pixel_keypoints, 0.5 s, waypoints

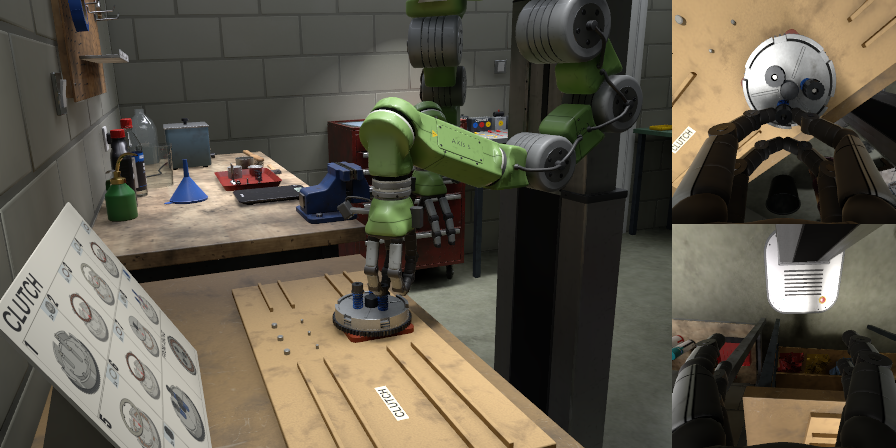R 211 20 1336, 4 96 26, 38 23 -90, 126, tips 18 -74 147, 18 74 147, -18 74 147, -18 -74 147. L 92 101 929, 4 96 26, 44 -25 86, 13, tips 19 13 146, 18 -15 146, -18 -5 143, -18 5 143. Base. Camera 430, -4 -96 -26

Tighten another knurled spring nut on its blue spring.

R589435500 L554484497558589490551595504t500476488i500535481m500525485r500476485 B500500500
